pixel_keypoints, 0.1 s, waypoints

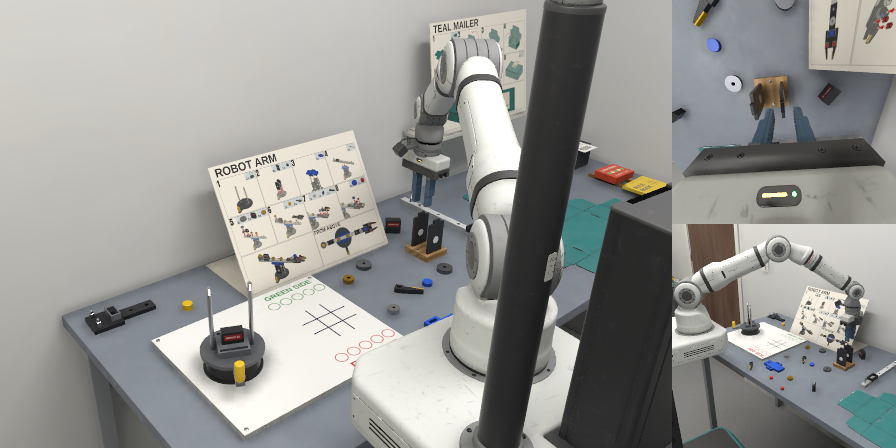R 210 -60 1652, -4 89 45, -65 -37 67, 27. Base. Camera 827, 2 -89 -45

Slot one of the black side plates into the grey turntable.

R589398502589471503578463500 B500500500
